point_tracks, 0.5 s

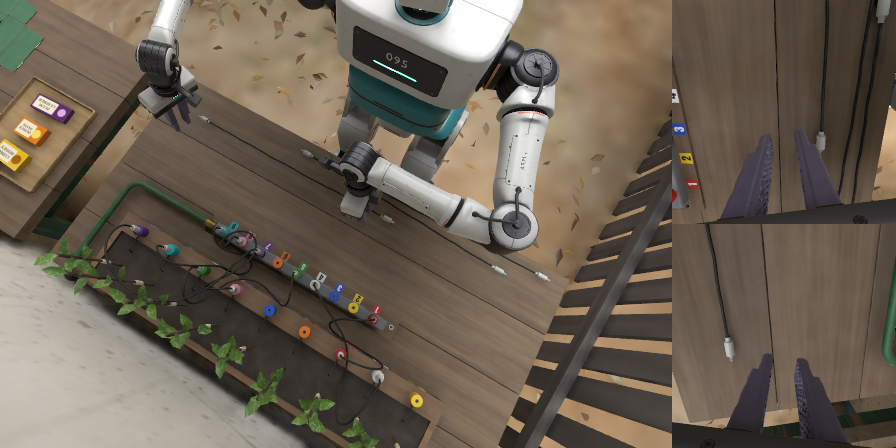R -423 -277 1019, -20 25 95, -66 68 -32, 24. L 71 -23 960, 11 37 92, 39 -87 31, 24. Base. Camera 1040, -2 -24 -97
0: (170.0, 96.0, 0.905)
1: (186.1, 116.5, 1.026)
2: (173.2, 126.1, 1.011)
10: (360.7, 193.0, 0.850)
11: (365.8, 206.6, 0.967)
12: (359.5, 221.5, 0.953)
base: (0.000, 0.000, 0.000)

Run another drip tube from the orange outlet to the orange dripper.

0: (194.0, 96.0, 0.959)
1: (199.3, 104.6, 1.076)
2: (190.1, 116.5, 1.067)
10: (368.1, 187.6, 0.895)
11: (385.1, 203.1, 0.999)
12: (377.2, 217.0, 0.990)
